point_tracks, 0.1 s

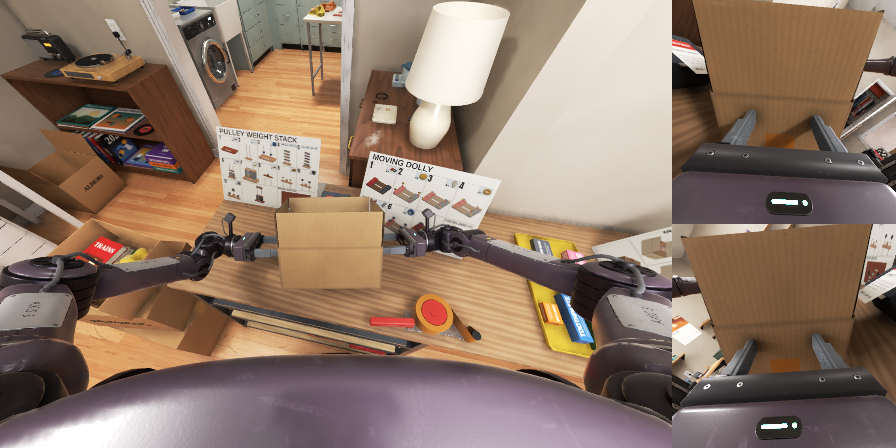R 133 61 683, -100 6 -1, -3 -33 94, 80. L -168 68 681, 100 2 4, 3 33 -94, 80. Base. Head 0 54. Camera 750, 0 -58 -81
0: (417.8, 240.4, 0.685)
1: (382.5, 250.2, 0.636)
2: (375.4, 236.6, 0.730)
10: (239.4, 244.8, 0.676)
11: (276.0, 252.6, 0.634)
12: (282.6, 238.8, 0.728)
base: (0.000, 0.000, 0.000)
head: (0.002, 0.944)

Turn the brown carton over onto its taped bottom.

0: (415.2, 241.7, 0.695)
1: (379.5, 257.3, 0.661)
2: (373.9, 236.2, 0.743)
10: (242.4, 246.1, 0.687)
11: (279.5, 259.7, 0.657)
12: (284.5, 238.5, 0.739)
head: (-0.001, 0.943)
